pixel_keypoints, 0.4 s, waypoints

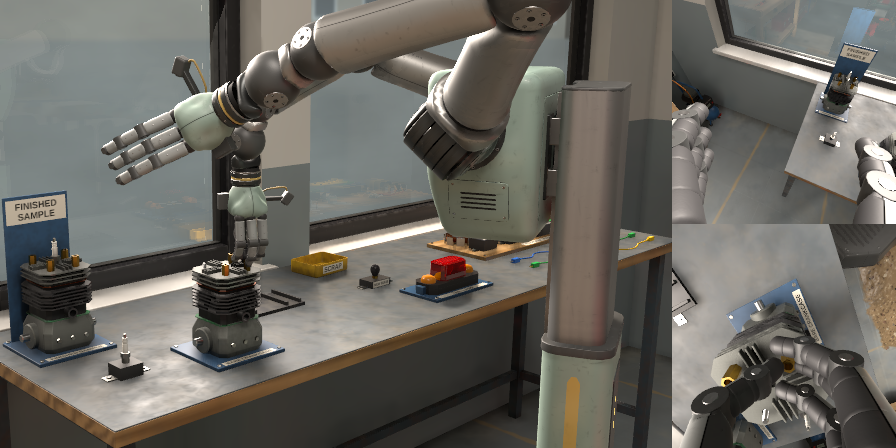R -179 65 1815, -2 98 22, 39 21 -90, 7, tips 0 -9 143, 23 -2 141, 0 16 147, -23 -3 141. L -265 -100 1313, -78 39 48, 44 -19 88, 126, tips 0 76 145, 23 -74 147, 0 -74 147, -23 -74 147. Base. Camera 661, 1 -98 -22

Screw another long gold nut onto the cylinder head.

R410459501410544500410548502t500518490i500500500m500478491r500500500 L376341500347387500285406500 B500500500
